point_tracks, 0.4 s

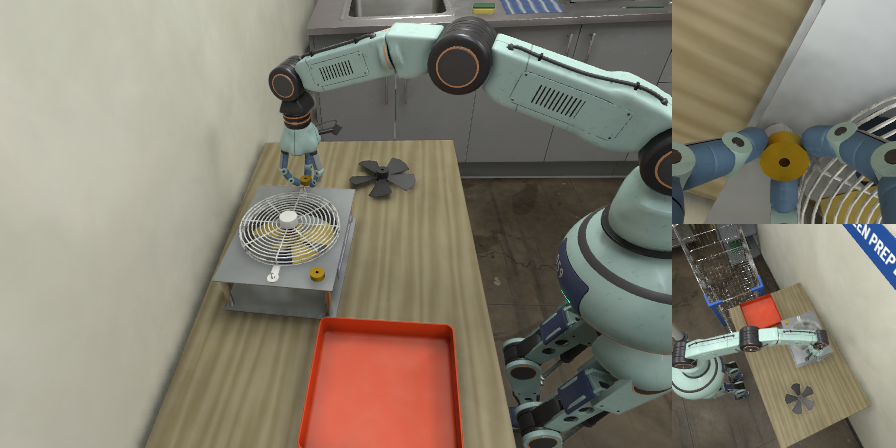R -74 -110 1081, 7 75 65, -20 65 -73, 25, tips 0 -20 146, 18 11 146, -17 10 145. Base. Camera 1563, -7 -75 -65
0: (298.4, 134.0, 1.003)
1: (306.7, 172.5, 1.098)
2: (302.2, 183.1, 1.065)
3: (0.000, -0.020, 0.146)
4: (0.018, 0.011, 0.146)
5: (-0.017, 0.010, 0.145)
base: (0.000, 0.000, 0.000)

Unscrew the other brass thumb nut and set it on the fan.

0: (323.7, 134.9, 0.986)
1: (330.2, 175.9, 1.075)
2: (325.5, 182.7, 1.055)
3: (0.000, -0.012, 0.143)
4: (0.008, 0.005, 0.142)
5: (-0.008, 0.005, 0.141)
